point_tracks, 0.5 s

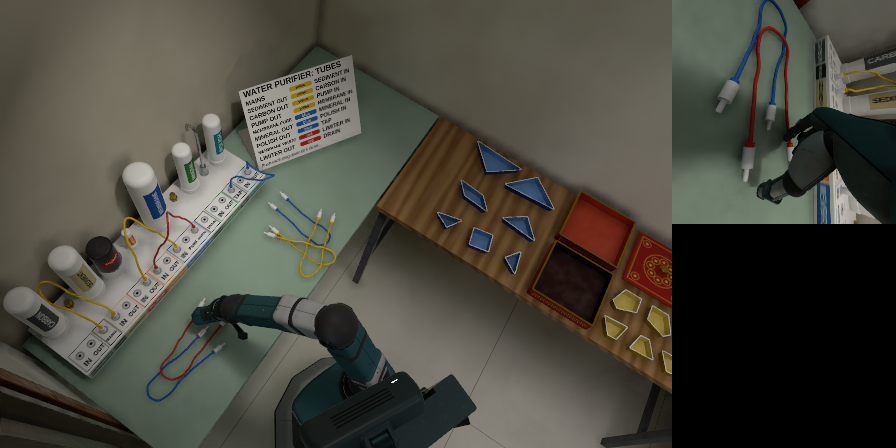R -377 269 1572, -1 2 100, -97 22 -2, 50, tips 15 2 124, 15 91 126, 6 44 74. Base. Camera 1580, 11 -45 -89
0: (201.4, 317.6, 1.452)
1: (222.3, 308.7, 1.572)
2: (199.9, 313.8, 1.571)
3: (0.015, 0.002, 0.124)
4: (0.015, 0.091, 0.126)
5: (0.006, 0.044, 0.074)
base: (0.000, 0.000, 0.000)

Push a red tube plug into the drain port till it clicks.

0: (194.8, 313.0, 1.441)
1: (216.3, 304.2, 1.561)
2: (193.5, 309.3, 1.560)
3: (0.015, 0.002, 0.125)
4: (0.015, 0.091, 0.125)
5: (0.006, 0.044, 0.075)
